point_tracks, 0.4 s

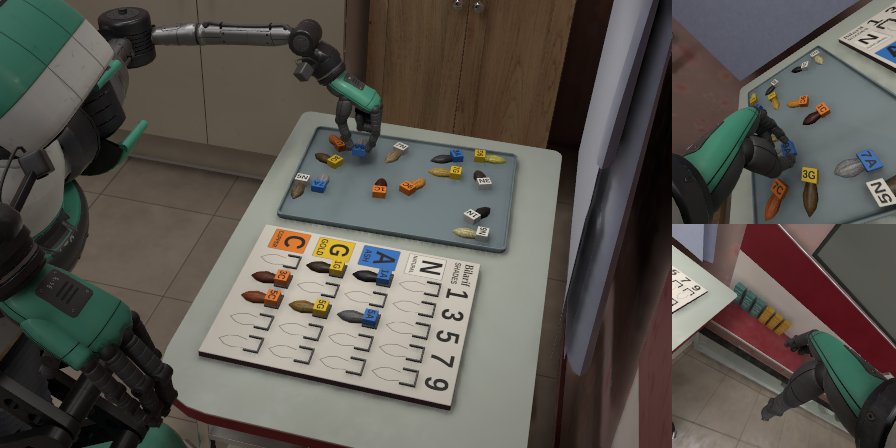R -211 145 813, -2 79 62, 97 18 -19, 96, tips 15 -12 123, 21 106 124, 4 106 125, -13 107 122, -28 104 102. L 44 -148 1649, 0 86 51, -98 -10 16, 8, tips 15 -30 124, 15 -63 125, 7 -44 68, -10 -40 61, -21 -40 55. Base. Camera 950, 2 -79 -62
0: (85.9, 283.3, 0.739)
1: (48.5, 366.9, 0.824)
2: (163.9, 393.7, 0.802)
3: (0.015, -0.012, 0.123)
4: (0.021, 0.106, 0.124)
5: (0.004, 0.106, 0.125)
6: (-0.013, 0.107, 0.122)
7: (-0.028, 0.104, 0.102)
10: (359.9, 83.3, 1.587)
11: (351.2, 143.0, 1.651)
12: (366.1, 144.4, 1.646)
13: (0.015, -0.030, 0.124)
14: (0.015, -0.063, 0.125)
15: (0.007, -0.044, 0.068)
16: (-0.010, -0.040, 0.061)
17: (-0.021, -0.040, 0.055)
base: (0.000, 0.000, 0.000)

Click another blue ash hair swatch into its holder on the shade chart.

0: (85.8, 283.9, 0.739)
1: (48.6, 367.4, 0.824)
2: (164.0, 394.2, 0.802)
10: (359.5, 103.5, 1.501)
11: (352.9, 166.2, 1.563)
12: (364.1, 165.8, 1.565)
13: (0.018, -0.054, 0.116)
14: (0.019, -0.040, 0.117)
15: (0.007, -0.044, 0.064)
16: (-0.009, -0.041, 0.057)
17: (-0.021, -0.040, 0.053)
